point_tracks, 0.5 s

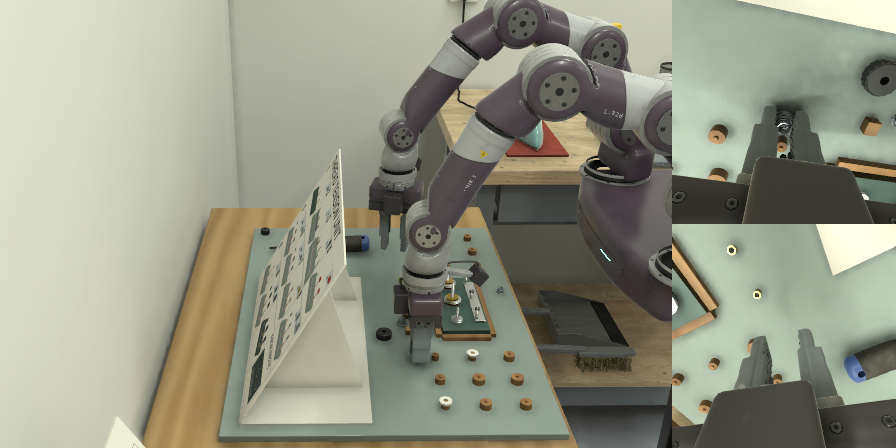R 112 35 1520, 0 90 44, -97 -11 22, 26. L 135 204 1282, -1 90 44, -1 -44 90, 15. Base. Camera 781, 0 -90 -44
0: (395.9, 183.2, 1.467)
1: (405.6, 242.5, 1.515)
2: (381.7, 239.7, 1.525)
10: (422.9, 285.1, 1.230)
11: (417.6, 343.4, 1.298)
12: (419.9, 356.1, 1.267)
base: (0.000, 0.000, 0.000)

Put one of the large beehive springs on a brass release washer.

0: (396.2, 183.1, 1.467)
1: (405.9, 242.4, 1.515)
2: (381.9, 239.5, 1.525)
10: (439.0, 243.7, 1.268)
11: (433.1, 302.7, 1.335)
12: (435.6, 313.5, 1.306)
